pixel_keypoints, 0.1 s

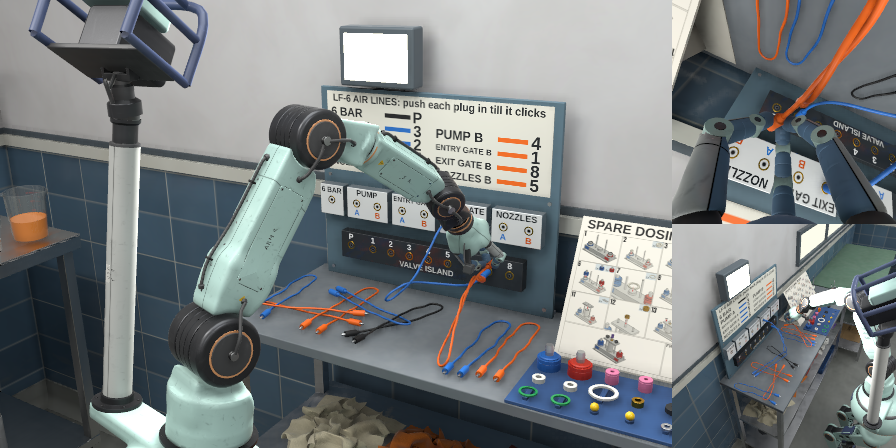R 325 81 1740, 47 54 69, -74 -19 65, 5, tips 0 -21 145, 5 2 147, -5 1 147. Base. Camera 1677, -3 -95 -32

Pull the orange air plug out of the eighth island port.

R616495485653543474630532492t500531480i459477452m541478453 B500500500
